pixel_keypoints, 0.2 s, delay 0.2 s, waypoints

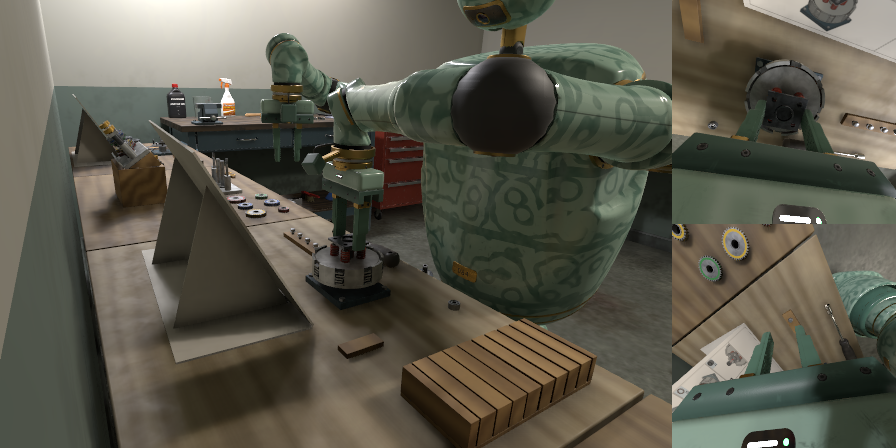R -110 -153 975, -3 95 31, 98 -3 20, 32. L 22 23 727, -4 95 31, -53 -28 80, 49. Base. Camera 342, 2 -95 -31

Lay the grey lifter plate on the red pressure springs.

R450315499439397500462397500 L515416504503513498521529510 B499500500
